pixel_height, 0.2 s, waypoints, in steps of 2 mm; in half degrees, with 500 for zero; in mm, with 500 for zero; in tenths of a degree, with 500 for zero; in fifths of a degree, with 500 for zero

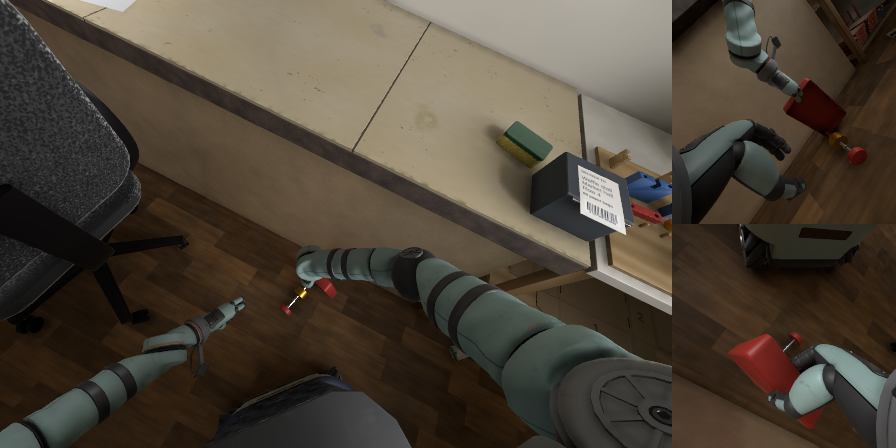R 87 817 236, 41 74 53, -47 67 -57, 3, tips 13 28 103, 18 44 104, 3 43 102. L -143 788 101, 17 97 20, -63 26 -74, 35, tips 12 -15 104, 18 -63 105, 4 -63 105. Base. Head -22 36. Camera 1057, 16 88 45, 98 -18 0

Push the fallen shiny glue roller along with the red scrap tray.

R315274120499500501497t503528487i499491497m501493496 L235312134500500500501t500500500i499500500m500500500 B500501501 E501500
